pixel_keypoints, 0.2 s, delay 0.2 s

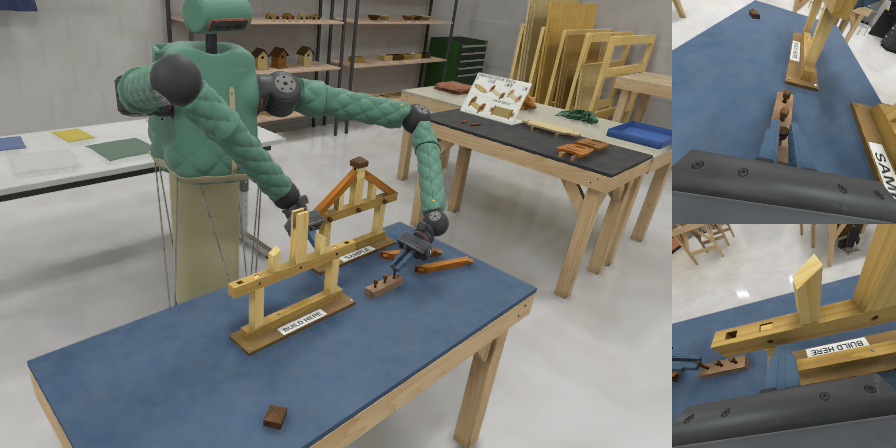R -43 75 1517, 54 79 -30, -73 26 -63, 0. L 196 137 1671, -67 67 -32, -67 -38 63, 13. Base. Camera 1651, 8 -90 -44

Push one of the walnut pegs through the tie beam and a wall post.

R464489500 L583506469555540468560544475 B500500500
